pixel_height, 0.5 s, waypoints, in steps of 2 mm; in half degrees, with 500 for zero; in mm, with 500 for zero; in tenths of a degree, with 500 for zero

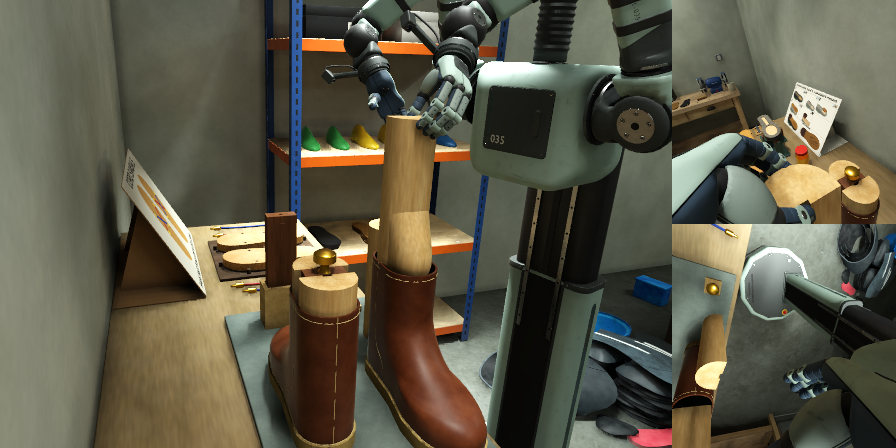R 101 127 976, 1 41 -91, 61 72 34, 81, tips 13 -10 103, 18 89 104, 3 90 105, -11 90 102. L 117 88 727, -58 79 -19, -29 2 96, 34, tips 13 -18 104, 17 -64 105, 3 -65 105, -10 -61 102. Base. Camera 1325, 1 32 95, 100 -3 0

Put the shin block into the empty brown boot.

R386124599500500500500 L416125615500500500485t503471490i499518495m501511497r500504499 B500500500
